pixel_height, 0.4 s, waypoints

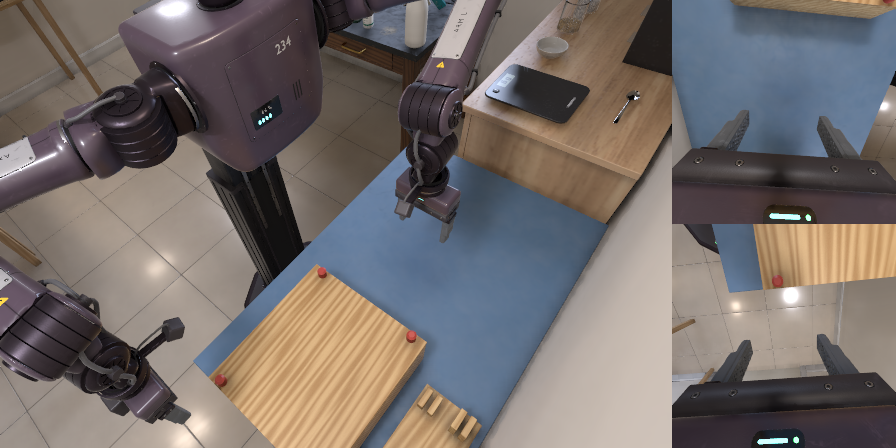R -354 681 165, 0 100 1, 76 0 -65, 81. L 108 685 487, 0 100 -1, -76 1 65, 86. Base. Camera 901, -8 80 59, 99 10 0

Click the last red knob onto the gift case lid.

R165397219 L424200223501500500503 B500500500
